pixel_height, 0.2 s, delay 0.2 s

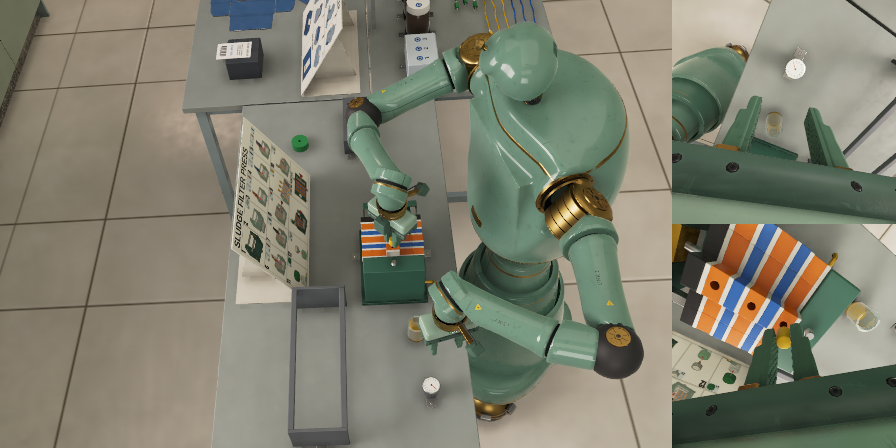R 34 1376 924, 0 100 0, 72 0 -70, 15. L 132 1345 631, 0 100 -1, -96 -1 -27, 46. Base. Camera 1584, -6 81 58, 100 7 0

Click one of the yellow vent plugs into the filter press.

R392240197500500500485 L445344239 B500500500
